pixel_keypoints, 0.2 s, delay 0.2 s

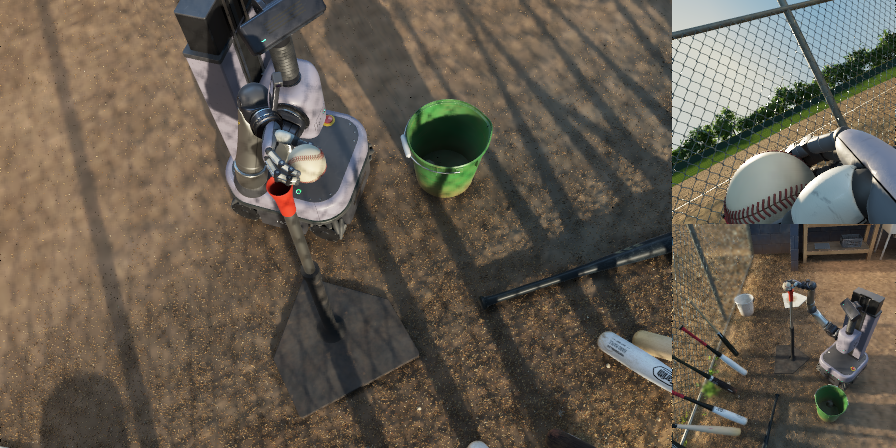R -58 -117 1180, 87 44 -21, -48 67 -57, 64, tips 11 1 106, 17 77 106, 3 78 106, -11 74 102. Camera 2029, -10 -45 -89

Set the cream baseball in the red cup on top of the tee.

R383375508445393503426429511t501531499i499476498m501491500r501497501
